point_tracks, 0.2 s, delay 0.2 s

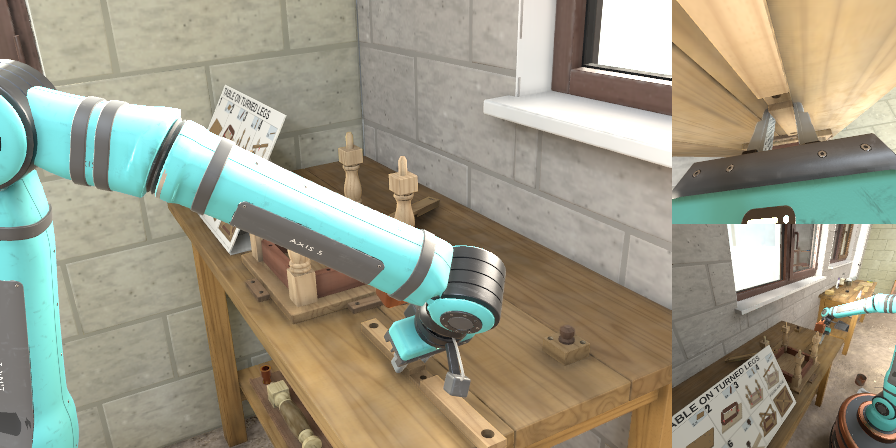R 108 196 944, -20 53 82, -90 22 -36, 27. Base. Camera 570, -7 -92 -39
0: (436.2, 324.8, 0.846)
1: (423.1, 353.6, 0.953)
2: (394.9, 363.4, 0.936)
base: (0.000, 0.000, 0.000)

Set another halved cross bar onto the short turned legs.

0: (431.9, 303.7, 0.831)
1: (420.3, 335.8, 0.937)
2: (397.6, 341.8, 0.927)
